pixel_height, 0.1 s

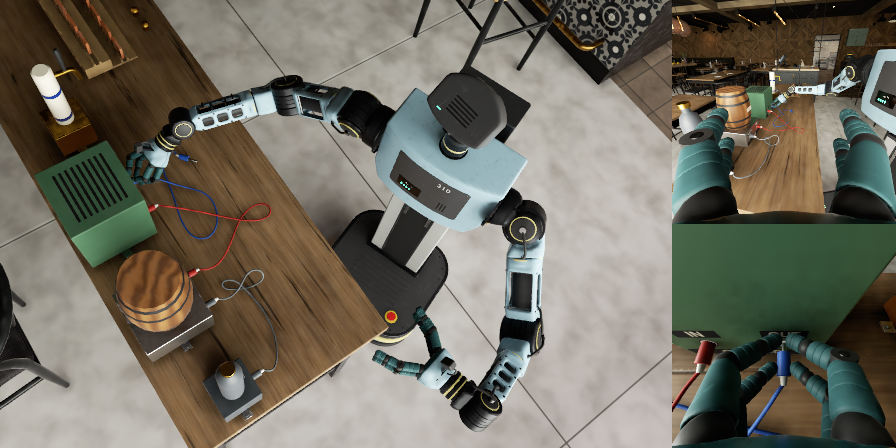R -389 1614 813, -62 64 -46, -59 1 81, 3, tips 18 -9 129, 19 9 128, -19 14 130, -19 -15 131. L 287 1277 296, -72 7 69, 69 2 72, 112, tips 19 66 131, 19 -66 131, -19 -66 131, -19 66 131. Base. Camera 1683, 11 91 39, 99 -12 0

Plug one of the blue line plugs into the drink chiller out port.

R133177069490500514497t500516491i500476485m500472484r500528483 L398335406500500500500 B500500500
